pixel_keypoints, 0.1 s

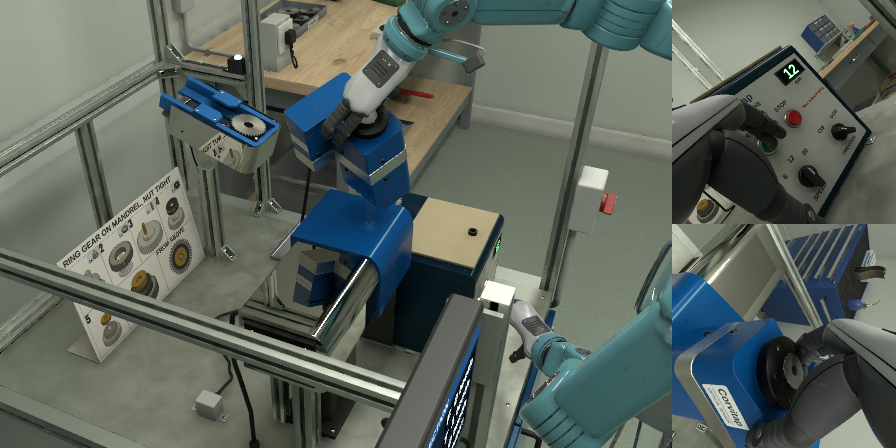R 30 -153 1043, -21 29 94, -70 62 -35, 72, tips 15 4 125, 22 92 126, 5 91 126. L 311 197 1330, -26 32 91, 33 92 -22, 90, tips 15 6 124, 21 -100 126, 5 -98 126. Base. Camera 1030, 0 -82 -58

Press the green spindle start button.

R545282496542312494505360502t498530497i498484501m500487499 L715650478691711482665622479t500500500i500499500m499498500 B500500500
